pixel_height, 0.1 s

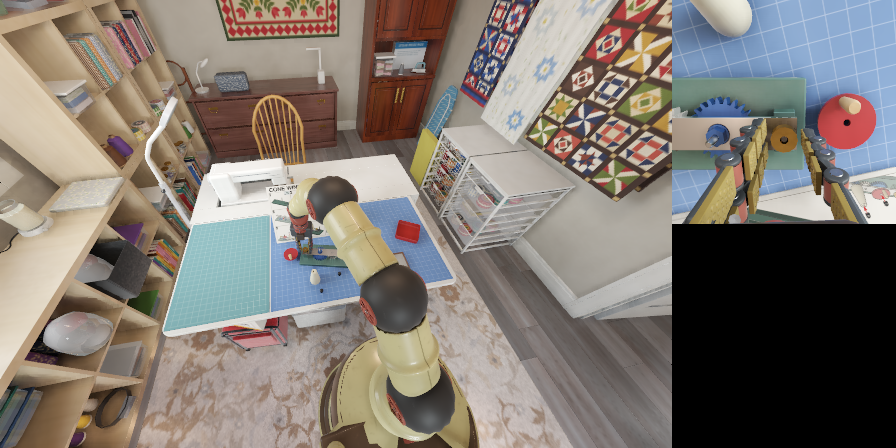R -147 914 607, 0 100 0, -100 0 2, 35. Camera 988, 0 77 64, 100 0 0

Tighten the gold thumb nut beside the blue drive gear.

R304247074500500500480
